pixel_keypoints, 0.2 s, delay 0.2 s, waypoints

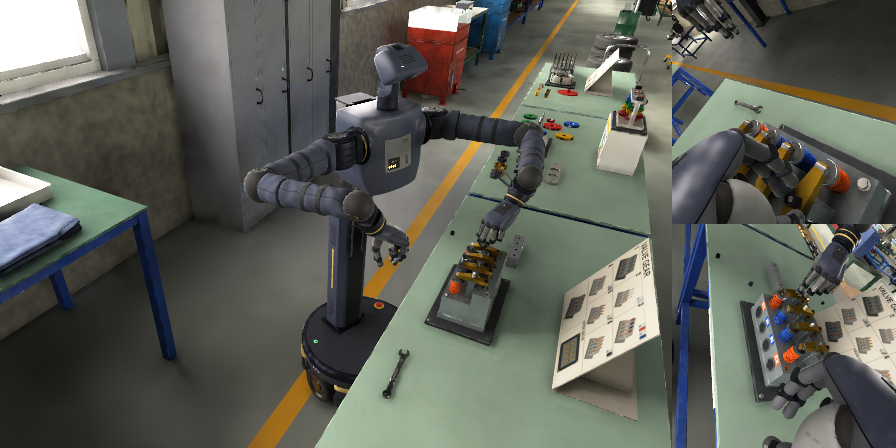R 134 96 1252, -3 85 53, 90 -20 37, 24, tips 15 27 124, 23 66 126, 7 66 126, -10 40 66, -21 39 59. L 461 55 1449, -2 85 53, 82 -29 49, 19, tips 15 -30 124, 24 -64 126, 6 -64 126, -10 -41 66, -22 -40 59. Base. Camera 1823, 3 -85 -53

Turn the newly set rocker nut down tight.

R555495500545555501556550498t500500500i501500500m500500500r500500500l500501500 L658474501650519507649531494t500501500i500500500m500500499r500500500l500500500 B500500500
